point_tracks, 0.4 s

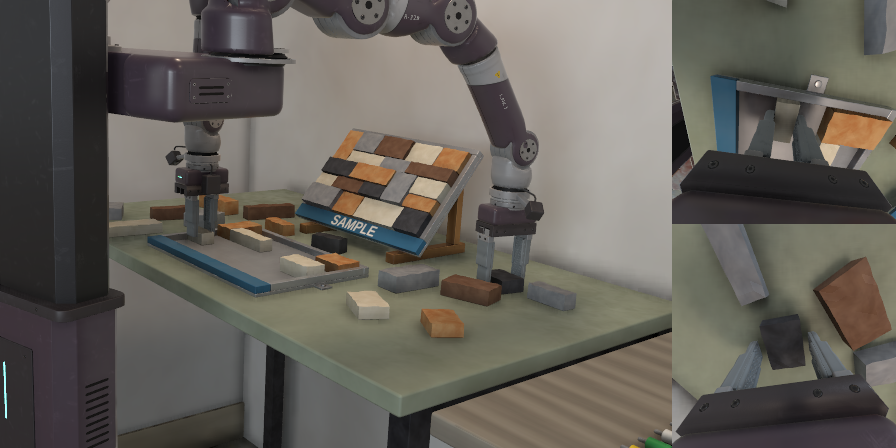R 291 87 1462, -6 97 22, -89 5 -46, 65. L -269 10 1650, -6 98 21, 78 -9 62, 28. Base. Camera 413, 5 -98 -22
0: (507.2, 205.5, 1.436)
1: (519.2, 270.3, 1.481)
2: (480.7, 274.0, 1.442)
10: (201.3, 168.4, 1.625)
11: (210.5, 226.9, 1.665)
12: (189.3, 229.2, 1.635)
base: (0.000, 0.000, 0.000)

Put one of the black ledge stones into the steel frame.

0: (507.2, 205.5, 1.435)
1: (511.4, 271.1, 1.473)
2: (489.0, 273.3, 1.450)
10: (201.3, 168.3, 1.625)
11: (208.3, 227.1, 1.662)
12: (191.8, 228.9, 1.639)
